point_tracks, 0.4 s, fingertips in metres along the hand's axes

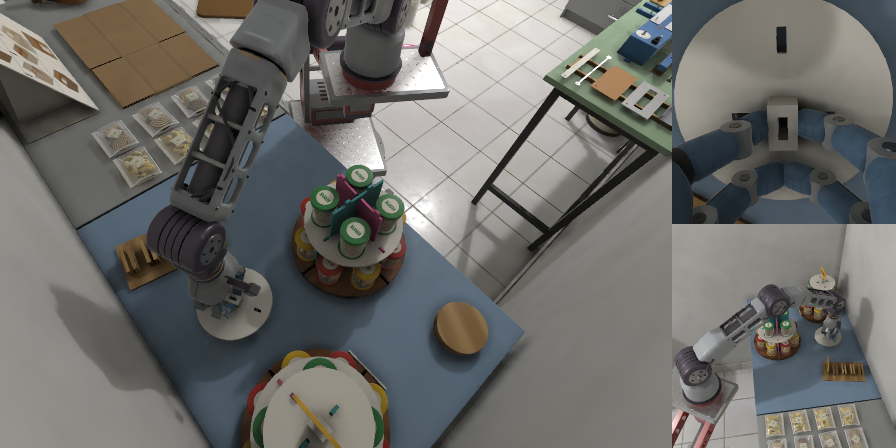R -220 142 702, -7 49 87, -33 81 -48, 12, tips 18 -14 146, 18 14 146, -18 5 142, -18 -6 143. Base. Camera 1543, 7 -49 -87
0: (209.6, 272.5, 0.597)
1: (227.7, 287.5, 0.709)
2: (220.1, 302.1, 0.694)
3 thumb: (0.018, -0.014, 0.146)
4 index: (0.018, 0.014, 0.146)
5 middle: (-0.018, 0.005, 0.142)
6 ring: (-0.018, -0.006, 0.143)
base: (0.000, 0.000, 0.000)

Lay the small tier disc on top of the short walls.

0: (201.0, 245.6, 0.521)
1: (221.3, 270.2, 0.630)
2: (215.5, 280.3, 0.620)
3 thumb: (0.018, 0.005, 0.136)
4 index: (0.018, -0.014, 0.131)
5 middle: (-0.018, -0.014, 0.132)
6 ring: (-0.018, 0.013, 0.133)
